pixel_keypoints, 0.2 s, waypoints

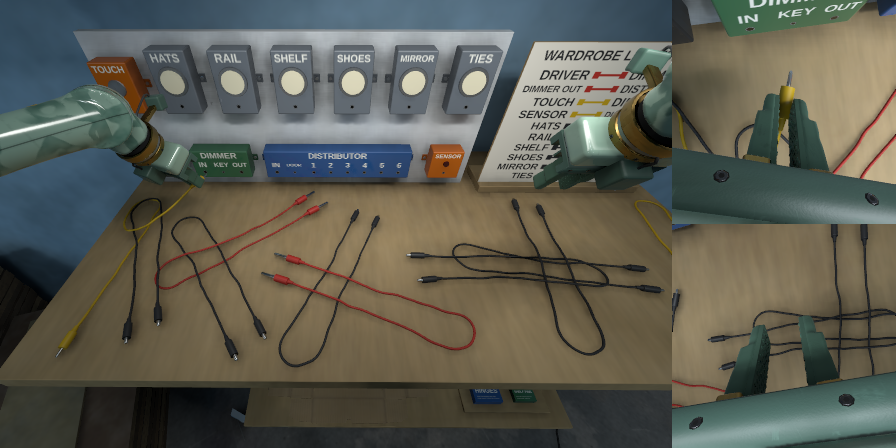R 313 -63 432, -1 24 97, 100 1 1, 26. L -290 -89 616, 18 29 94, 93 27 -26, 10. Base. Head 0 45. Camera 468, 0 -71 -71

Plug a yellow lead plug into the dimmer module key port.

R798367499 L333381542368423546358423533 B500500500
